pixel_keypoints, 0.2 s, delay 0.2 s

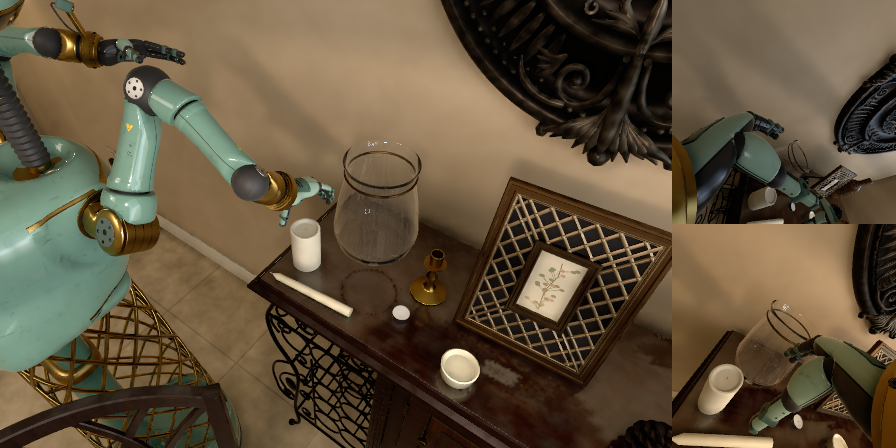R -61 -28 850, -1 52 85, 81 -50 32, 81, tips 13 -10 103, 18 89 104, 3 90 105. L -332 -313 829, 86 39 -34, -47 36 -80, 81, tips 13 10 103, 18 -89 104, 3 -89 105. Camera 828, 1 -70 -71

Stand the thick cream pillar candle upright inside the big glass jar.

R468433547447493555494473535t500500500i500500500 L281228500303254500345249500
